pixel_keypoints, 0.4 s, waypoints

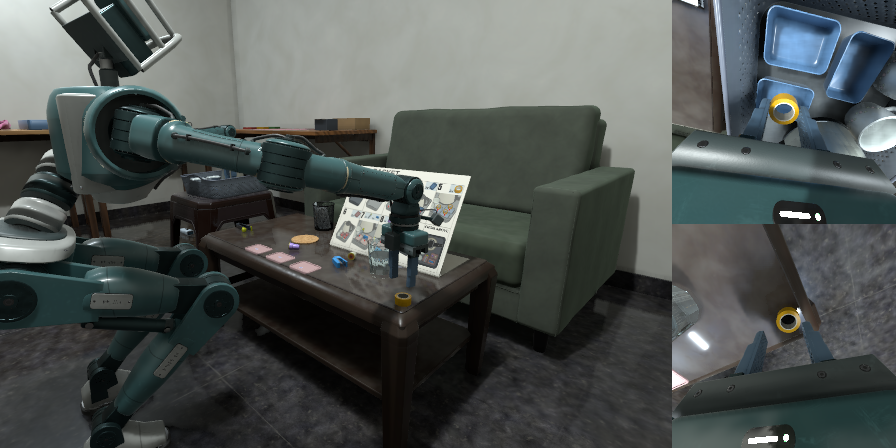R 156 125 883, 1 96 27, 52 22 -82, 50. L -475 -200 1694, 1 97 26, -76 -17 63, 39. Base. Camera 817, -1 -96 -26

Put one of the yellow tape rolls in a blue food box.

R567505500555570500575585500 L394403504392442502398443507 B500500500
